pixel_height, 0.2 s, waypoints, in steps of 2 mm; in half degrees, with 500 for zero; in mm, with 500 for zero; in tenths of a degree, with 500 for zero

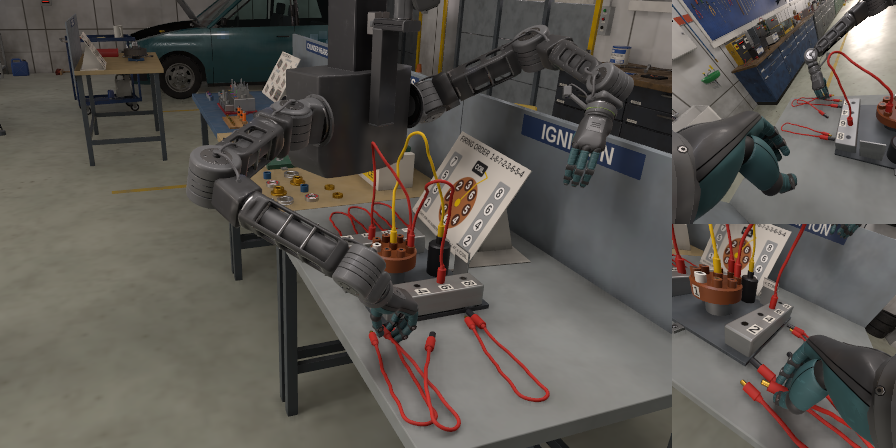R 114 644 976, -11 97 22, 89 0 45, 10, tips 15 34 124, 21 58 126, 4 59 125, -13 55 122. L 528 389 1207, -12 99 6, 42 -1 91, 28, tips 15 -25 124, 21 -69 125, 4 -68 125, -13 -68 122. Base. Camera 1500, 1 39 92, 100 -2 0

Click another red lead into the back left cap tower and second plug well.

R397328428499501499490t502515495i499489496m501495497r500498499 L570176555t500500500i501500500m500499500r500500500 B499498483
